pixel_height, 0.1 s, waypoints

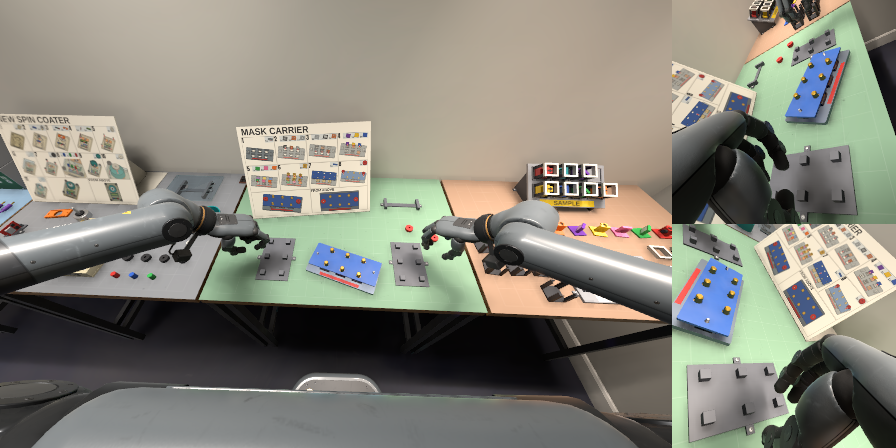R 275 519 324, 1 100 1, -70 0 72, 34, tips 17 21 123, 26 72 124, 6 72 124, -13 40 66. L -228 512 322, 0 100 1, -89 1 -46, 9, tips 17 -28 108, 26 -64 109, 6 -43 75, -13 -40 66. Base. Camera 618, 0 78 62, 100 0 0

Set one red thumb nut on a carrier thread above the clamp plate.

R443245099500488500504t500498500i500502501m500502500r500500500 L250248106500501500501t500499499i500500501m500500499r500500500 B500500500
